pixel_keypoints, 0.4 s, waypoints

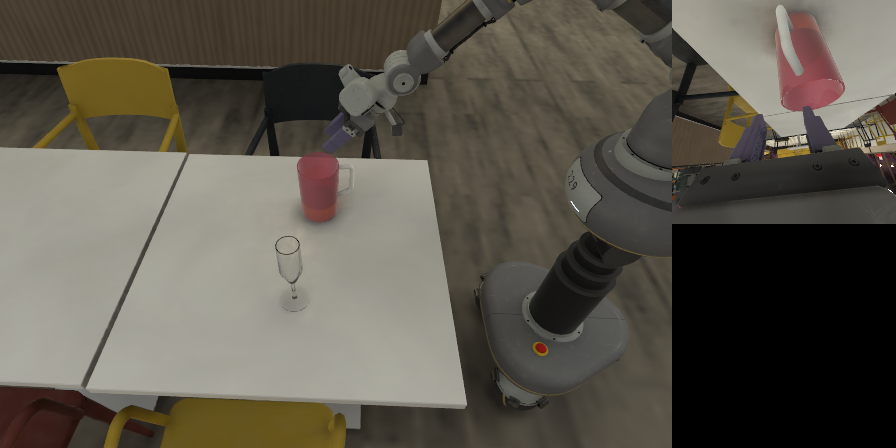R -12 -200 976, -65 48 58, -5 74 -67, 52. Camera 1524, 0 -67 -74

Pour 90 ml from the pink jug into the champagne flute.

R522339521489373517487398523
